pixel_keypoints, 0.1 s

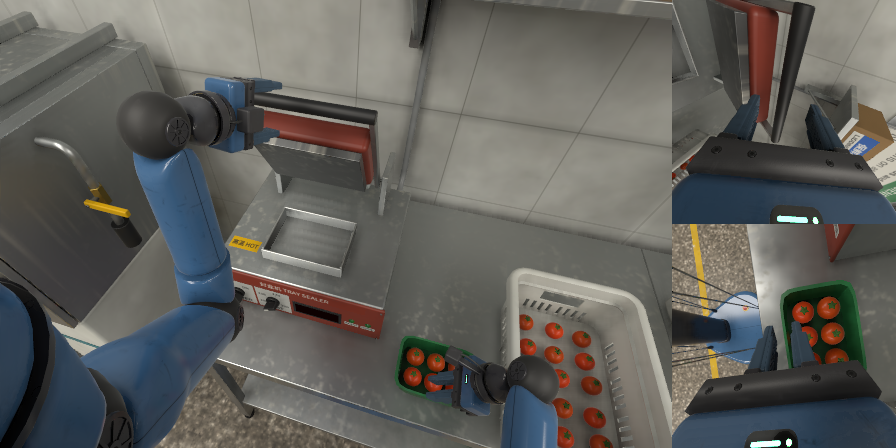R 211 348 756, -50 42 76, 28 -75 60, 23. L -109 -190 591, 43 -35 83, 12 -89 -44, 65. Camera 903, 0 -65 -76

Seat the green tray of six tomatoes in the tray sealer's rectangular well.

R639744525594764523596734522 L383339500
